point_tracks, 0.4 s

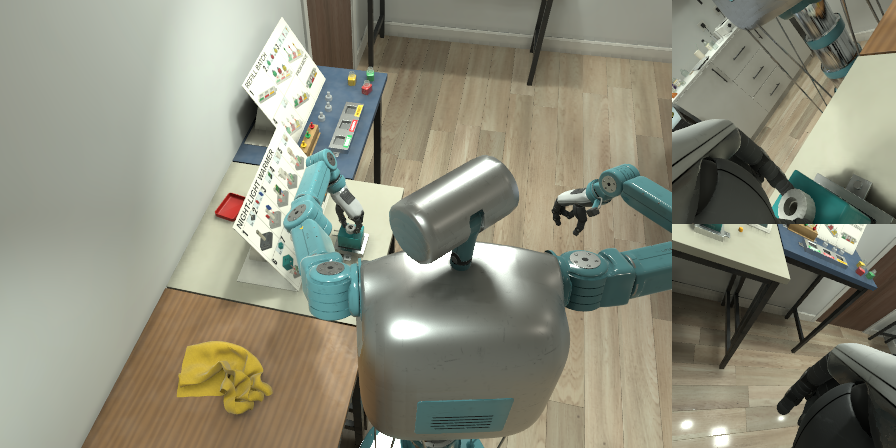R 619 6 1542, 11 78 62, -55 -47 69, 25, tips 15 19 124, 15 75 126, 6 43 74. L 44 9 1716, 5 64 77, -80 -43 41, 13, tips 16 -27 124, 16 -66 125, 7 -45 63. Base. Camera 1419, -6 -63 -77
0: (572.5, 188.8, 1.468)
1: (573.2, 229.2, 1.527)
2: (559.4, 221.4, 1.557)
3: (0.015, 0.019, 0.124)
4: (0.015, 0.075, 0.126)
5: (0.006, 0.043, 0.074)
10: (348.4, 199.2, 1.624)
11: (345.2, 223.7, 1.723)
12: (354.4, 228.6, 1.709)
13: (0.016, -0.027, 0.124)
14: (0.016, -0.066, 0.125)
15: (0.007, -0.045, 0.063)
base: (0.000, 0.000, 0.000)

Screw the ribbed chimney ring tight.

0: (572.6, 188.8, 1.468)
1: (573.2, 229.2, 1.527)
2: (559.5, 221.4, 1.557)
4: (0.015, 0.074, 0.125)
10: (348.6, 199.3, 1.624)
11: (343.8, 225.2, 1.720)
12: (356.1, 227.3, 1.712)
13: (0.016, -0.023, 0.124)
14: (0.015, -0.068, 0.125)
